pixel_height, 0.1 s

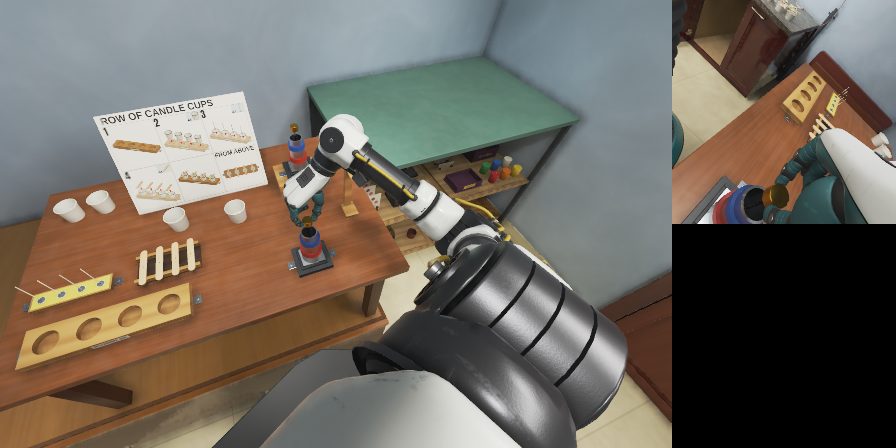R -72 540 436, -2 100 1, -87 -1 -49, 10, tips 17 29 124, 17 62 126, 7 45 62, -10 43 56, -22 42 51. Base. Head -45 52. Camera 721, 0 79 62, 100 0 0

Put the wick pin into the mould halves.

R305219181500500500490t502517495i501484494m500500500r499500500l500500500 B500500500
